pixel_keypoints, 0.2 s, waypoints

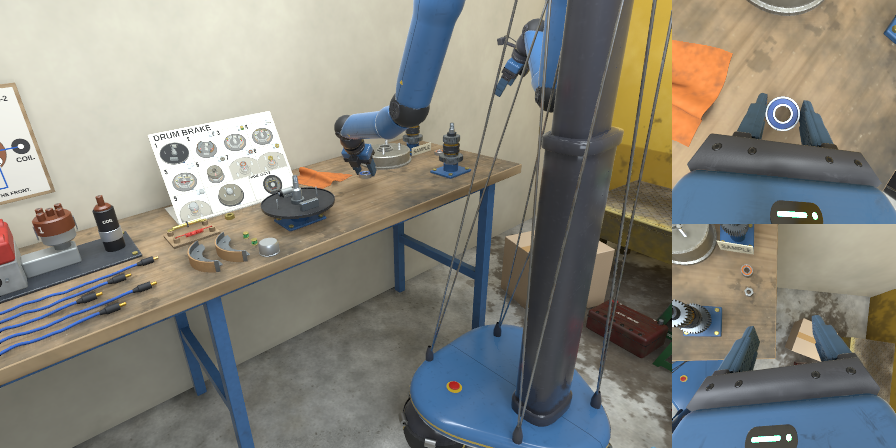R 598 -489 1607, -13 52 84, 65 -60 47, 75. L 104 -186 1574, 32 51 80, 88 14 -45, 46. Base. Camera 569, -8 -90 -43

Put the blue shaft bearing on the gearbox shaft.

R682252500 L528370495545404497530403494 B500500500
